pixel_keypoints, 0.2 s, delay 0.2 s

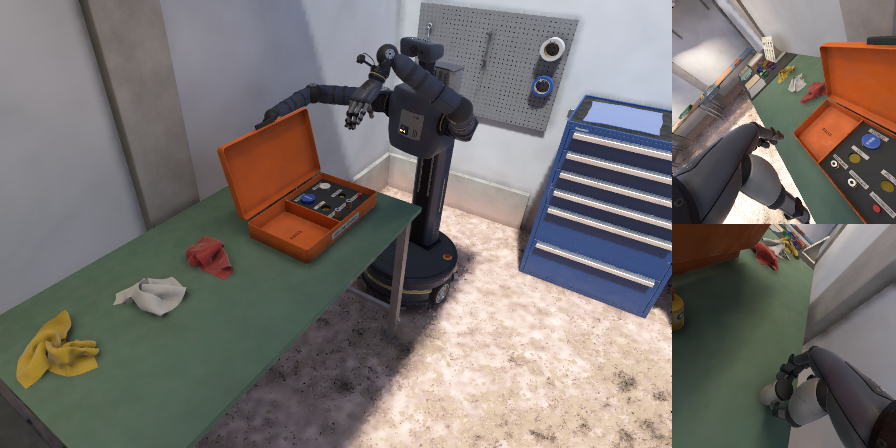R -338 -264 2012, -1 81 58, -64 44 -63, 28, tips 15 26 125, 24 69 125, 6 69 125, -10 40 66, -21 39 60. L 82 -354 1513, -1 81 58, 71 -40 57, 96, tips 15 12 123, 21 -106 124, 4 -106 125, -13 -107 122, -28 -104 102. Base. Camera 1803, 1 -82 -58

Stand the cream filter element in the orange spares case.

R423375500428410497422413503t500509498i499496499m500496499r500500498l500500498 B500500500
